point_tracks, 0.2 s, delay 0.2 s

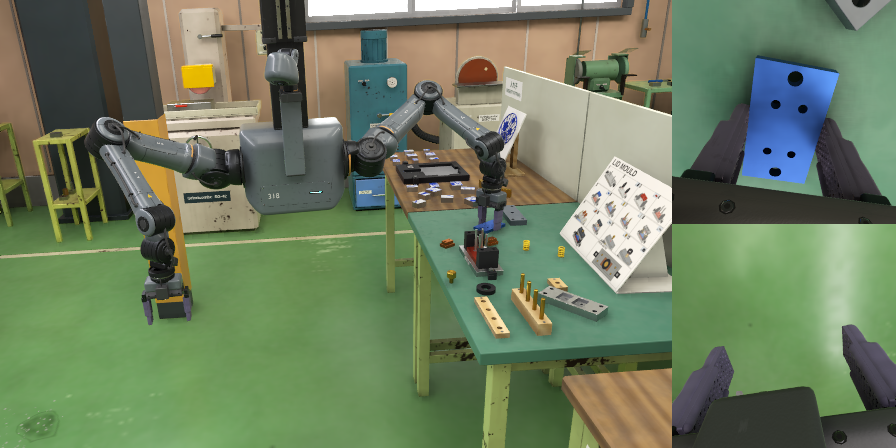R -465 260 1580, 4 93 36, -99 9 -11, 94. L 536 0 1971, 4 93 36, 58 27 -77, 55. Base. Camera 1574, -4 -93 -36
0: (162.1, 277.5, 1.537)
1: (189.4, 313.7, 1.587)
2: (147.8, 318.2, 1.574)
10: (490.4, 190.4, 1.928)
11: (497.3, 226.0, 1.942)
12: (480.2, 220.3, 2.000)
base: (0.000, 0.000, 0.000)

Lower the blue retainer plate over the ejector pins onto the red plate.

0: (162.2, 277.5, 1.537)
1: (189.5, 313.7, 1.587)
2: (147.9, 318.2, 1.574)
10: (490.2, 183.2, 1.888)
11: (496.7, 219.0, 1.908)
12: (480.1, 214.6, 1.954)
